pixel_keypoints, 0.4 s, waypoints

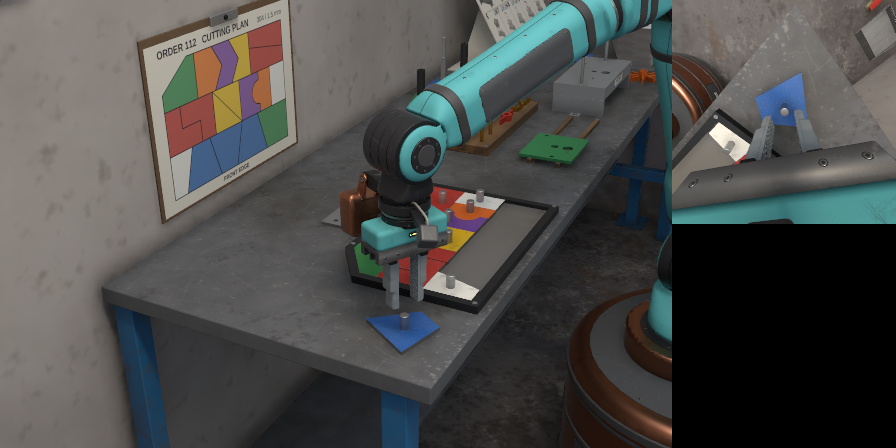R 96 99 1214, 4 90 44, -87 25 -43, 30. Base. Camera 1465, -4 -90 -44

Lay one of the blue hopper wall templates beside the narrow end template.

R568526514582632513553647513 B500500500
